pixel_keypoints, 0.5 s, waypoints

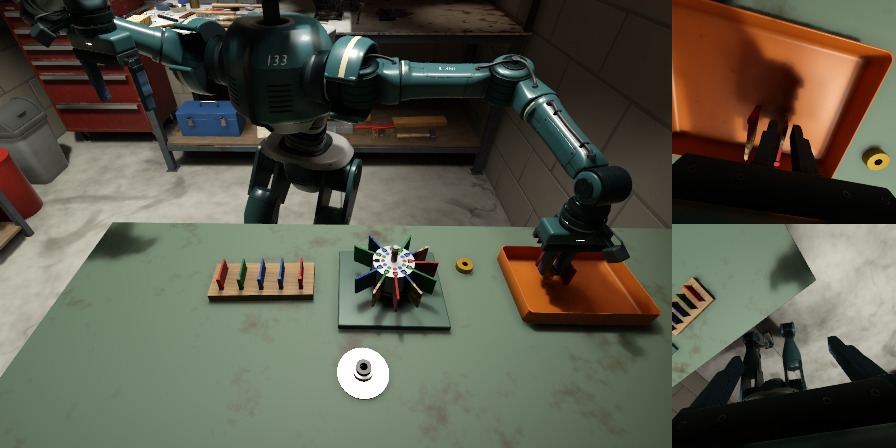R -416 -248 702, 0 74 67, -91 -27 30, 110. L 439 91 725, 1 73 68, -100 -1 2, 18. Base. Camera 598, 0 -74 -67

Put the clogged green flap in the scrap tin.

L754451410713525421733526420 B500500500
